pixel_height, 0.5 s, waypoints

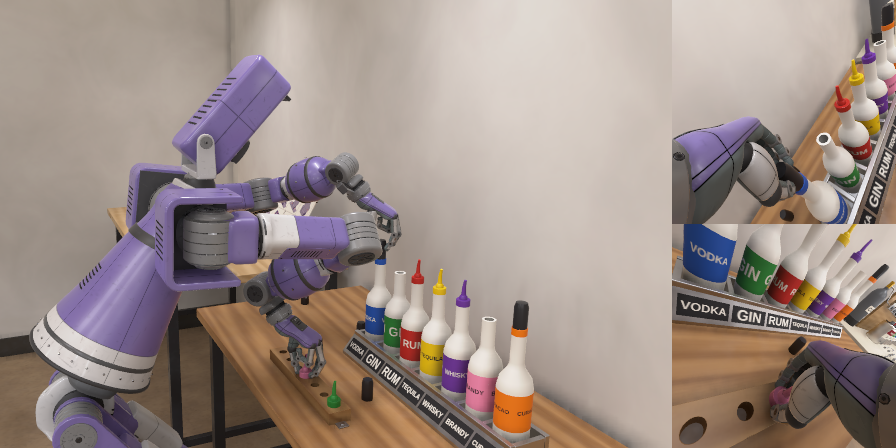R -61 660 1361, 0 100 0, 95 0 -32, 21, tips 15 27 124, 24 63 126, 6 64 125, -10 40 60. L 125 399 1549, 1 100 0, -100 1 4, 17, tips 13 -28 124, 24 -59 124, 5 -60 124, -10 -43 56. Base. Camera 703, 0 22 98, 100 -2 0

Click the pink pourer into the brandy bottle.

R305369043500500500485t502528490i497482494m500487495r500501497 L381242310500500501486t506469488i497513495m501513495r500500500 B500500500
